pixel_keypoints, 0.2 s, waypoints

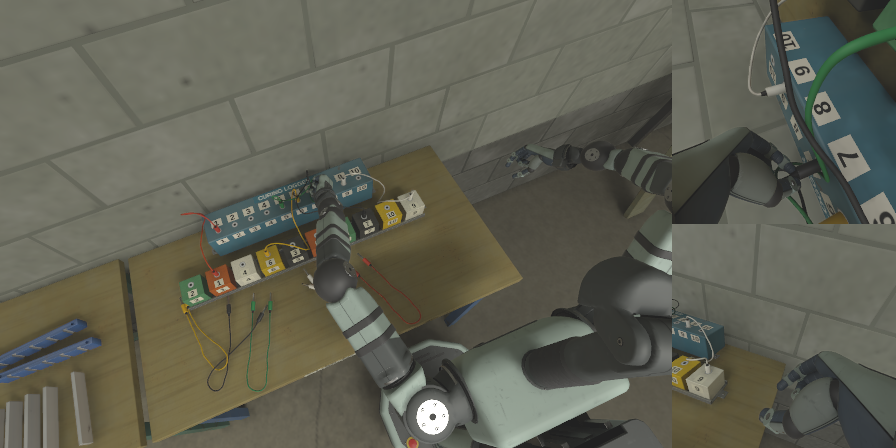R 497 -153 993, -51 52 69, -24 -85 47, 15, tips 13 20 104, 12 59 106, 6 36 62, -8 34 55. L -76 -117 1155, -65 -4 76, -46 82 -35, 0, tips 10 -31 104, 15 -43 103, 5 -37 55, -8 -35 49. Base. Camera 1915, -6 -46 -89

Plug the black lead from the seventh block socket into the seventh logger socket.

R713374501677426499670408503t500499500i500500500m500500500r500500500 L499444503473453500478441505t503512501i497483502m500501504r500501505 B500500500
